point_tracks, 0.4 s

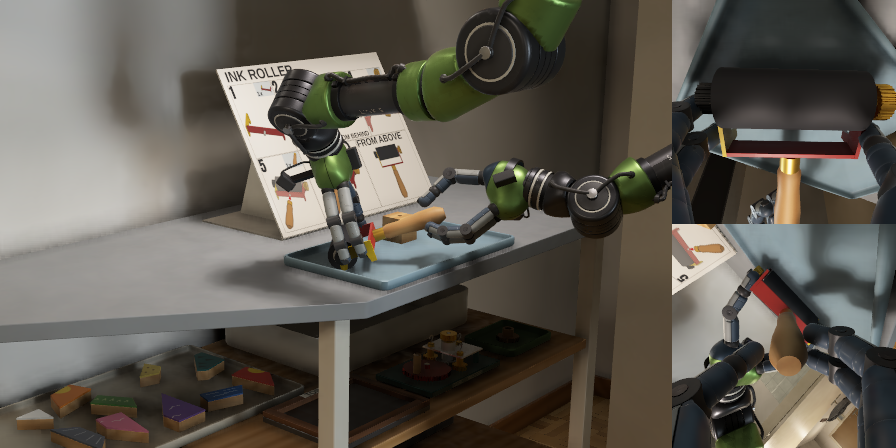R 143 -14 1658, -93 32 16, 22 86 -45, 31, tips 0 -24 145, 12 23 147, -12 24 147. L 31 21 1669, 32 92 22, 13 -27 95, 109, tips 0 67 146, 12 -66 147, -12 -52 147. Base. Camera 473, 1 -97 -25
0: (509.5, 187.2, 1.639)
1: (427.4, 198.6, 1.670)
2: (436.2, 228.2, 1.647)
3: (0.000, -0.024, 0.145)
4: (0.012, 0.023, 0.147)
5: (-0.012, 0.024, 0.147)
10: (330.0, 161.8, 1.643)
11: (360.5, 225.3, 1.730)
12: (350.3, 249.8, 1.607)
13: (0.000, 0.067, 0.146)
14: (0.012, -0.066, 0.147)
15: (-0.012, -0.052, 0.147)
base: (0.000, 0.000, 0.000)

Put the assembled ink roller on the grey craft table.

0: (510.5, 188.2, 1.639)
1: (427.5, 197.7, 1.663)
2: (437.5, 229.8, 1.652)
5: (-0.012, 0.023, 0.147)
10: (330.0, 161.1, 1.642)
11: (360.0, 225.8, 1.723)
12: (351.0, 247.7, 1.614)
13: (0.000, 0.041, 0.150)
14: (0.012, -0.048, 0.150)
15: (-0.012, -0.030, 0.147)
